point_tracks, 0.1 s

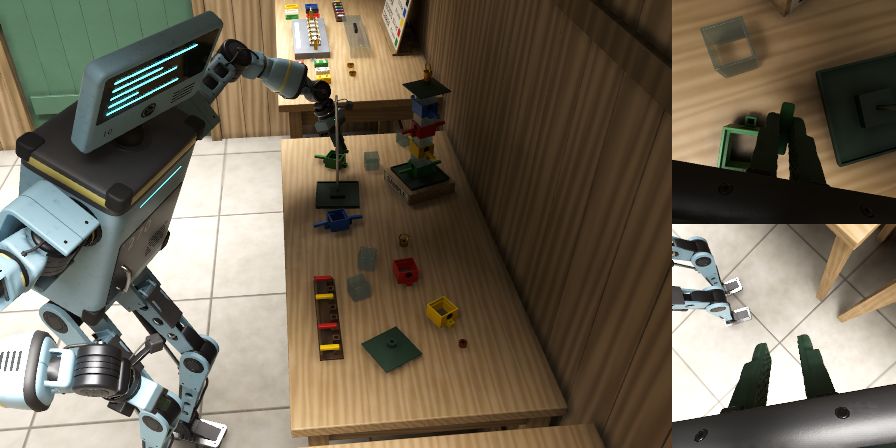R -336 329 1203, 21 46 86, 89 28 -36, 27. L 19 -251 2141, 38 83 41, -44 55 -71, 11. Base. Camera 1968, -1 -79 -61
0: (123.8, 383.3, 1.099)
1: (145.5, 394.6, 1.211)
2: (165.2, 404.0, 1.194)
10: (326.7, 115.1, 2.091)
11: (338.6, 149.6, 2.130)
12: (342.6, 145.3, 2.151)
base: (0.000, 0.000, 0.000)

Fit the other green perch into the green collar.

0: (123.7, 383.3, 1.099)
1: (145.4, 394.6, 1.211)
2: (165.1, 404.0, 1.194)
10: (331.3, 119.4, 2.093)
11: (344.2, 152.8, 2.137)
12: (346.6, 149.9, 2.151)
